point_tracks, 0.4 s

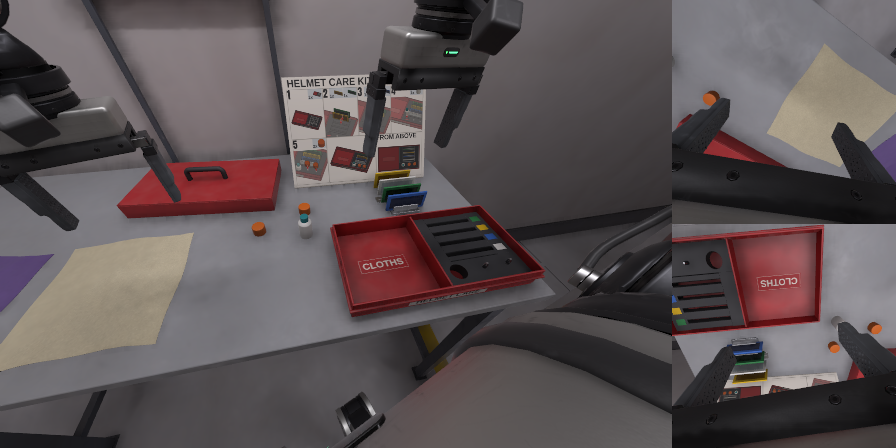R 103 -117 319, -6 69 73, -94 20 -26, 110. L -288 -26 303, 0 71 70, -88 34 -34, 110. Base. Head -28 45. Camera 413, 0 -71 -70
0: (441.0, 30.3, 0.232)
1: (444.3, 136.2, 0.336)
2: (365.7, 145.6, 0.302)
10: (39.7, 108.8, 0.218)
11: (59.9, 219.7, 0.281)
12: (176.0, 189.9, 0.325)
base: (0.000, 0.000, 0.000)
head: (-0.497, 0.781)

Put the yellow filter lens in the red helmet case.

0: (490.0, 14.9, 0.257)
1: (474.1, 125.4, 0.356)
2: (396.2, 109.5, 0.341)
10: (39.4, 108.7, 0.218)
11: (59.7, 219.7, 0.281)
12: (175.9, 189.9, 0.325)
